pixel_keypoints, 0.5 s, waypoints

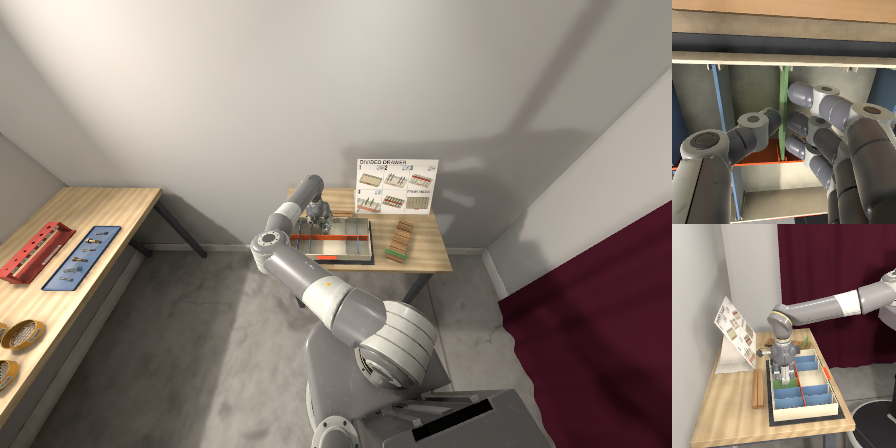R -70 5 1158, 12 60 79, 99 -5 -11, 4, tips 0 -15 176, 30 12 177, 0 13 178, -30 13 178. Base. Camera 978, 0 -61 -79

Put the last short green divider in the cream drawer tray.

R491474452490497456499496458t500496500i500504501m500504500r500504500 B500500500
